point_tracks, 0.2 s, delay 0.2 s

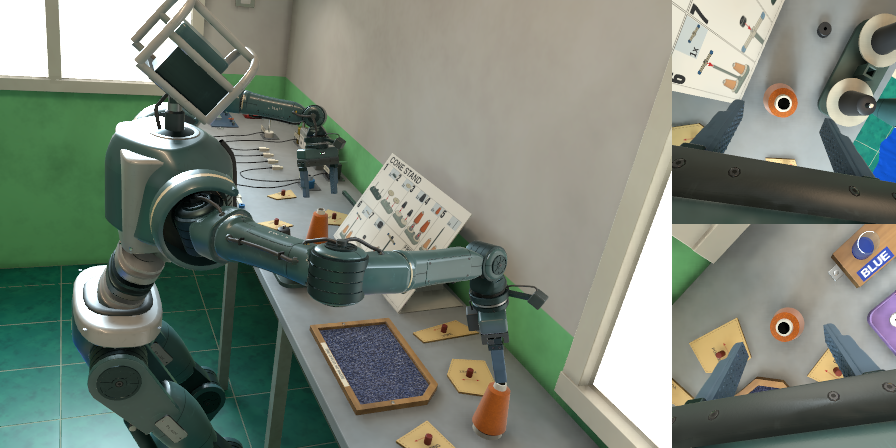R 301 252 1226, 21 91 36, -16 40 -90, 84. L -44 -91 1855, 7 99 15, -81 14 -57, 84. Base. Camera 861, 13 -90 -42
0: (489.8, 303.4, 1.183)
1: (496.0, 343.6, 1.273)
2: (499.7, 376.5, 1.179)
10: (316.3, 147.4, 1.837)
11: (303.8, 192.6, 1.825)
12: (334.3, 188.4, 1.885)
base: (0.000, 0.000, 0.000)

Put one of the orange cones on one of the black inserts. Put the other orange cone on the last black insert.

0: (487.8, 318.2, 1.197)
1: (494.6, 357.4, 1.287)
2: (497.7, 390.6, 1.193)
10: (315.6, 158.8, 1.848)
11: (303.2, 203.8, 1.836)
12: (333.6, 199.3, 1.896)
